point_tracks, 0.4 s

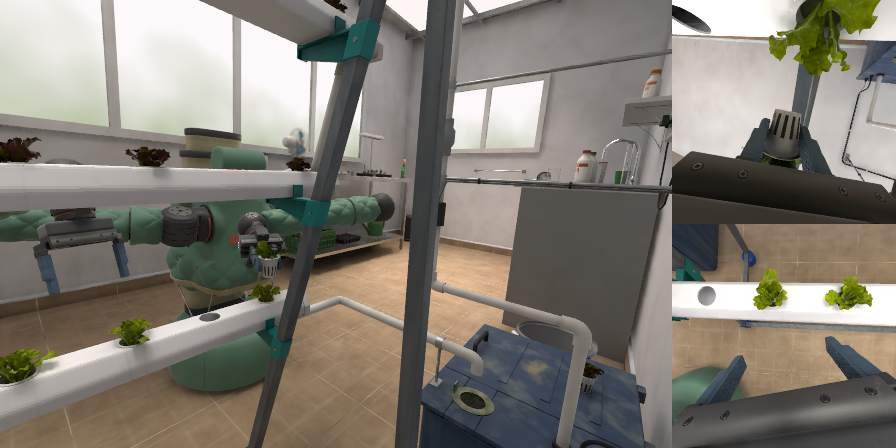R -494 112 612, 26 97 0, -45 12 -88, 110. L -166 102 757, 42 45 -79, 89 -3 46, 39. Camera 549, 5 -99 -16
0: (75.7, 220.8, 0.613)
1: (125.1, 270.0, 0.670)
2: (49.4, 288.1, 0.555)
10: (257.8, 240.1, 0.851)
11: (279.9, 262.8, 0.770)
12: (256.4, 265.0, 0.743)

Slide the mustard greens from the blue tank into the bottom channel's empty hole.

0: (75.8, 220.7, 0.613)
1: (125.2, 269.9, 0.670)
2: (49.5, 288.0, 0.555)
10: (223.9, 248.5, 0.821)
11: (239.6, 273.3, 0.734)
12: (213.8, 275.3, 0.711)
